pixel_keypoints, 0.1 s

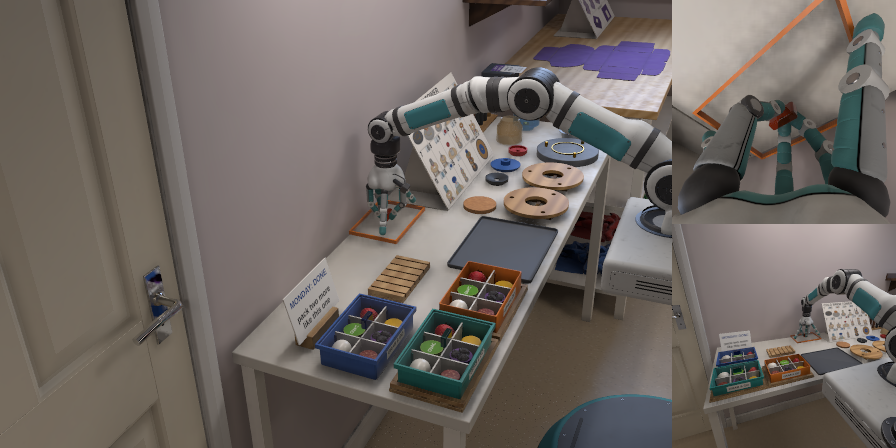R 140 -27 2073, 6 88 47, -88 -17 43, 8, tips 0 -12 146, 100 -32 140, 7 10 146, -6 10 145, -100 -32 140. Base. Camera 988, -6 -88 -47

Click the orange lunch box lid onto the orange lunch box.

R549404490554466492546465490t500522485i500500500m489484487r509484489l500500500
